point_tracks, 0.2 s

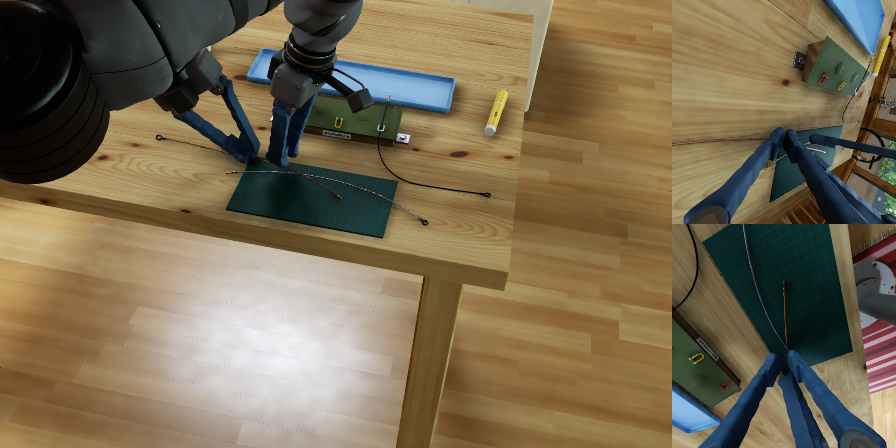R -76 -104 1281, -24 68 69, -45 55 -70, 13. L -130 -109 1311, 57 65 50, 80 -33 -49, 0. Camera 1582, 5 -76 -64
0: (299.8, 84.5, 1.197)
1: (287.6, 144.6, 1.292)
2: (276.1, 156.1, 1.269)
10: (193.2, 89.1, 1.251)
11: (251.6, 146.0, 1.306)
12: (241.3, 151.0, 1.316)

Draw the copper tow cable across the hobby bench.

0: (301.0, 92.5, 1.193)
1: (289.9, 151.9, 1.289)
2: (277.1, 163.1, 1.266)
10: (194.2, 90.8, 1.252)
11: (252.6, 147.6, 1.307)
12: (242.3, 152.6, 1.316)
